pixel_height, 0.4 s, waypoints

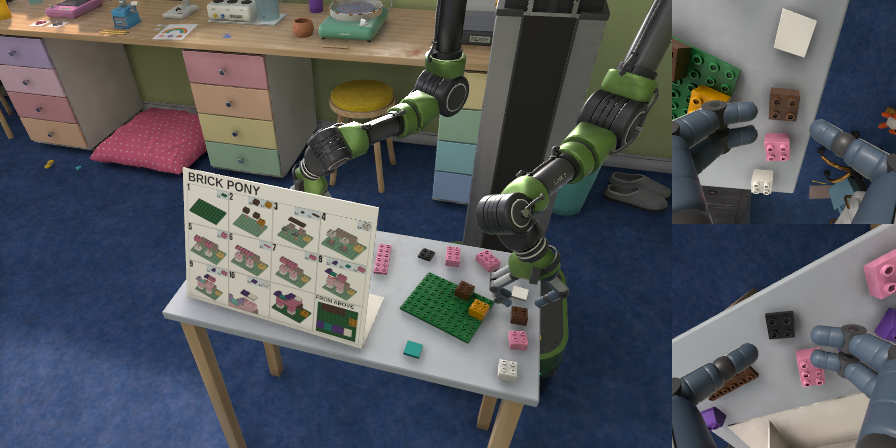R -98 801 977, 0 100 0, 78 0 -63, 43, tips 0 -30 130, 12 30 131, -12 30 131. L 336 801 675, 0 100 1, 97 0 -26, 43, tips 0 30 129, 12 -30 131, -12 -30 131. Base. Camera 848, -3 65 76, 100 5 0

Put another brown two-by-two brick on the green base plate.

R313216047500500500501t500500501i500500500m500499500 L519312018499501499499t500500501i500500500m500500500 B500500500
